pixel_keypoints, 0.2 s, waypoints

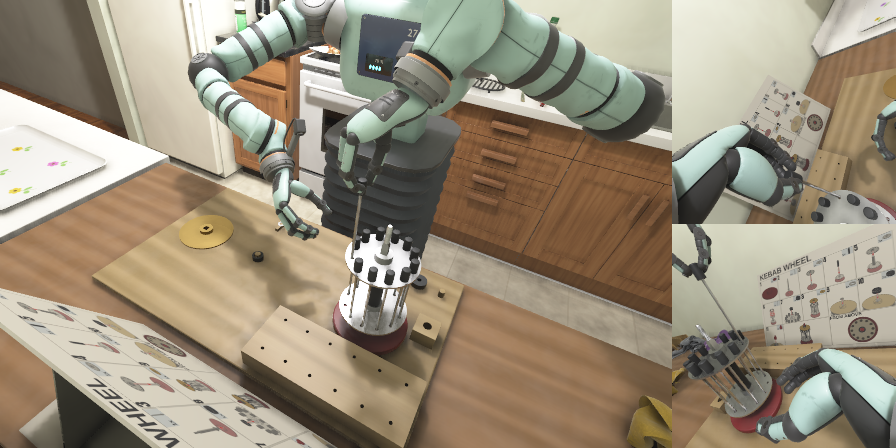R -30 -6 640, 81 58 9, -42 68 -60, 40, tips 13 13 105, 18 66 105, 3 66 105. L 33 -55 452, -6 77 64, 85 -29 43, 7, tips 13 -29 104, 18 -50 105, 3 -48 105. Base. Camera 541, 7 -78 -62

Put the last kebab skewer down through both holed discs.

R427434500t499499500i500501500 L538308528531444519517450523t500498499i500501500m500501499 B500500500
